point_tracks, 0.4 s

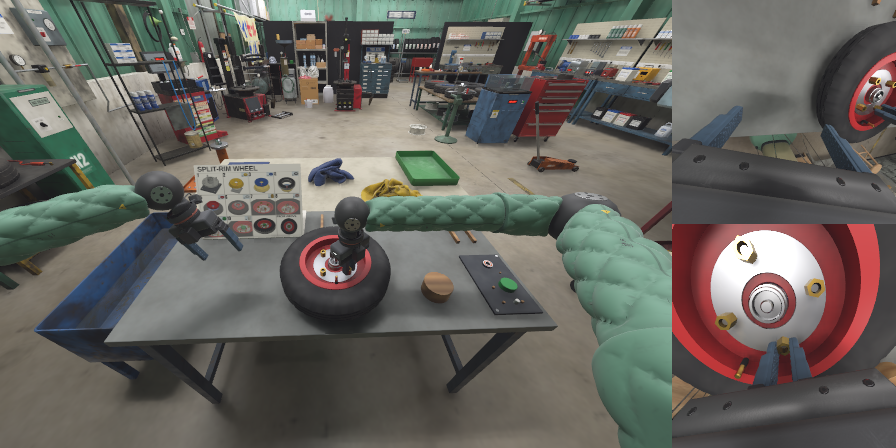R 40 137 688, 0 77 63, 76 -41 50, 16. L -325 75 631, 34 72 61, 94 -25 -22, 110. Base. Camera 1427, 0 -77 -63
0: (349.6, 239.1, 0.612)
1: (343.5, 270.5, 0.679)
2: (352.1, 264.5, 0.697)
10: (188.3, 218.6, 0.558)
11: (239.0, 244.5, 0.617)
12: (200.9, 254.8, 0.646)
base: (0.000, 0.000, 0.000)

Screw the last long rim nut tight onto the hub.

0: (349.4, 239.1, 0.613)
1: (344.6, 268.0, 0.687)
2: (351.0, 267.0, 0.690)
10: (188.3, 218.6, 0.558)
11: (239.0, 244.5, 0.617)
12: (200.8, 254.8, 0.646)
